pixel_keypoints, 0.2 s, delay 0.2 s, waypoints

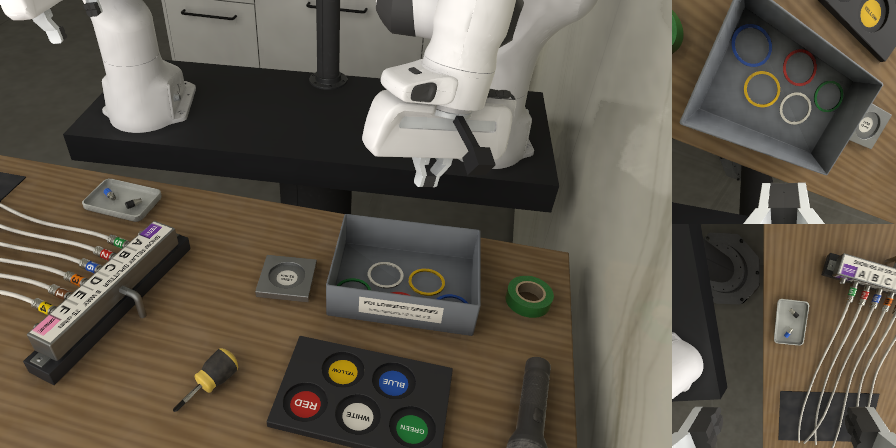R -358 -281 836, 14 78 61, -21 63 -75, 80. L 122 -63 813, -18 86 47, -92 2 -40, 0. Camera 1423, 1 -76 -65

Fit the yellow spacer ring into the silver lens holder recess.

R196099500255174500216215500 L596397508580512530594507527
